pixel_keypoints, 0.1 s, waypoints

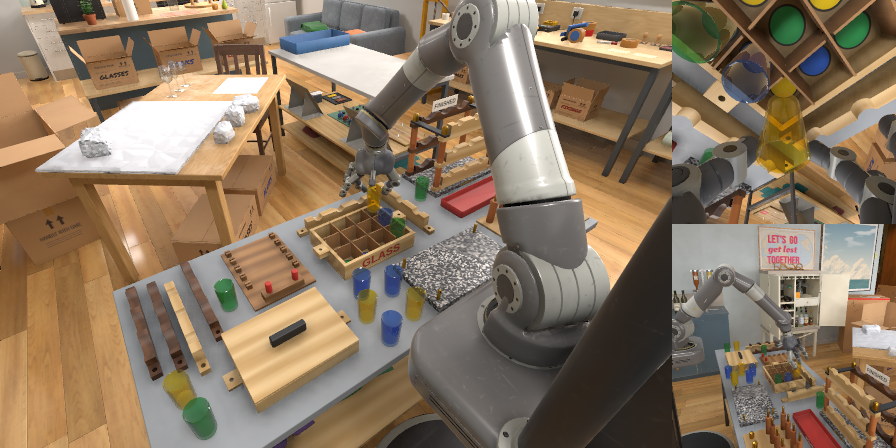R 121 -113 1166, 7 55 84, -98 -12 16, 41, tips 0 -34 176, 30 96 176, 0 30 177, -30 94 177. Base. Camera 784, -3 -79 -62

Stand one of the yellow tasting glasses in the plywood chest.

R537429529544466527529463525t500514496i500500500m500479494r500501500 B500500500
